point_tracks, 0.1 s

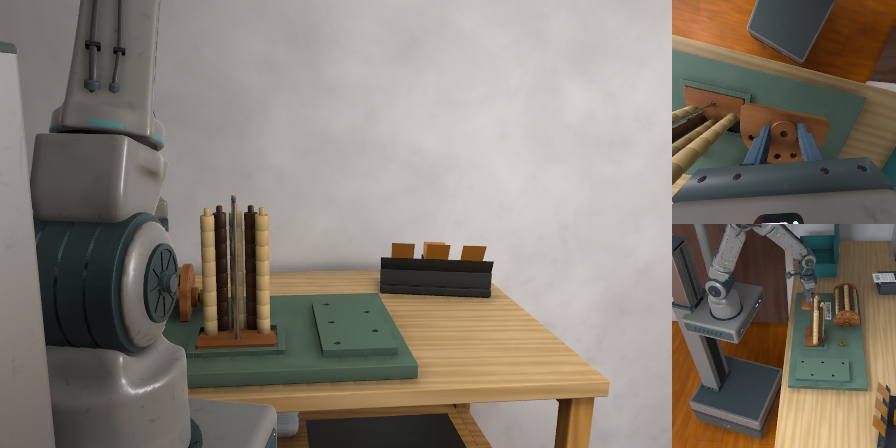R -311 82 904, -2 98 22, -91 8 -41, 37. Base. Camera 431, 1 -98 -21
0: (125.4, 199.5, 0.877)
1: (149.5, 275.1, 0.916)
2: (110.1, 279.4, 0.892)
base: (0.000, 0.000, 0.000)

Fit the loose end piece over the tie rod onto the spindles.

0: (125.7, 162.3, 0.874)
1: (146.4, 240.0, 0.910)
2: (113.8, 242.8, 0.891)
